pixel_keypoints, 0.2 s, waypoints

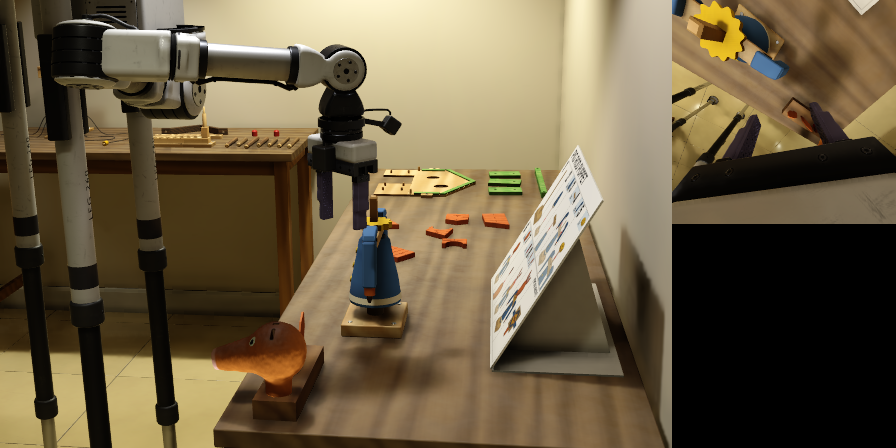R 10 -12 1480, 2 96 27, 63 20 -75, 70. Base. Camera 594, -2 -97 -26

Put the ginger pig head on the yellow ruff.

R487402467473505484506538448
